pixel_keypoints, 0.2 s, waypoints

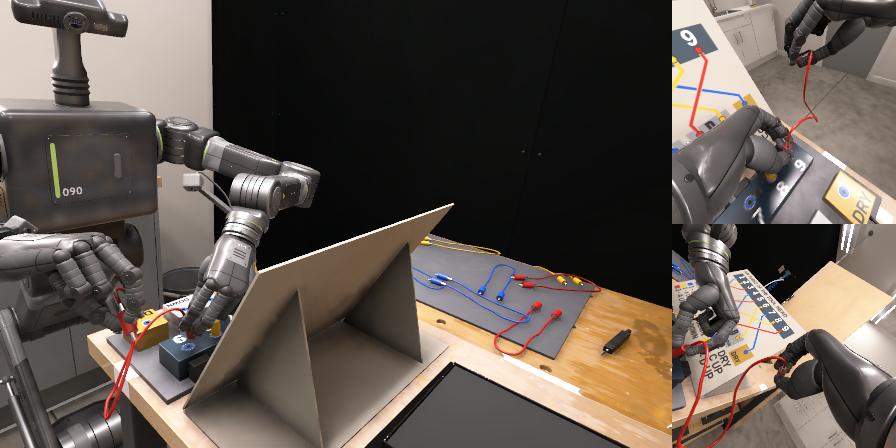R -234 101 447, 59 80 10, 81 -59 -6, 5, tips 15 35 124, 23 54 125, 6 57 124, -10 43 55, -22 42 51. L -215 143 599, -54 84 10, -33 -32 89, 6, tips 16 -37 124, 23 -59 125, 6 -58 125, -10 -43 56, -22 -42 51. Base. Camera 1292, 8 -95 -32

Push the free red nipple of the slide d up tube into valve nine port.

R217505499282642499296627500t500511497i499495498m500493497r500500500l501500500 L399542516355637497355647506t501492497i499504499m500505498r500500500l501501500 B500500500
